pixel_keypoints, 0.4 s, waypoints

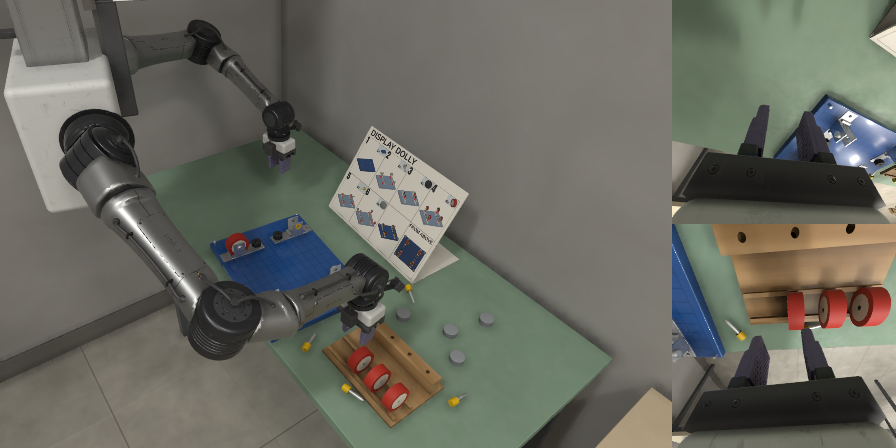R 50 239 1161, -6 77 64, 70 48 -52, 42. L -179 -186 1633, -6 77 63, 76 45 -48, 36. Base. Camera 1052, 6 -77 -63

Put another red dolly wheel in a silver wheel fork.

R532621505517661506535688502 L442361500449416500437406500 B500500500
